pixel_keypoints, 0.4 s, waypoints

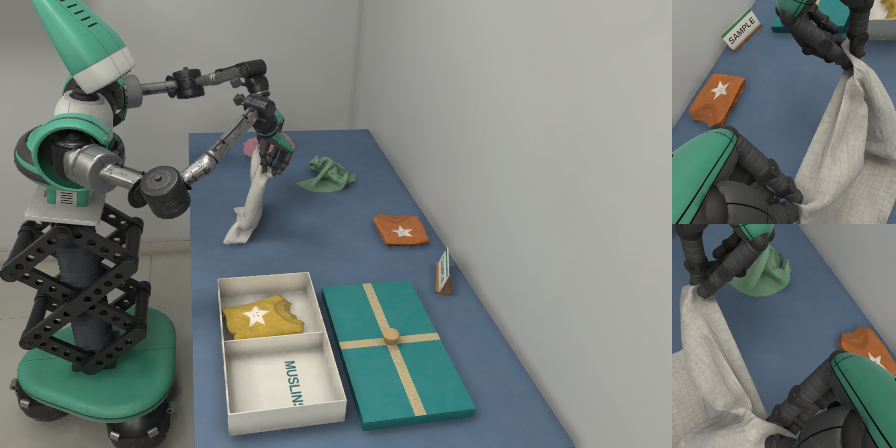R -192 -157 1675, -30 83 46, 67 -16 72, 0, tips 15 36 124, 22 50 126, 4 50 127, -12 47 122, -28 49 110. L -226 -245 1817, -31 84 45, -84 -47 29, 0, tips 14 -44 123, 22 -54 127, 4 -43 123, -13 -47 122, -28 -49 110. Base. Camera 990, 7 -85 -52

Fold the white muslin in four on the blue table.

R455379518445436520450434519t506541477i495475487m501485491r500500500l500500500 L448345516438396518443400517t507463477i496527487m502507496l500499500 B500500500
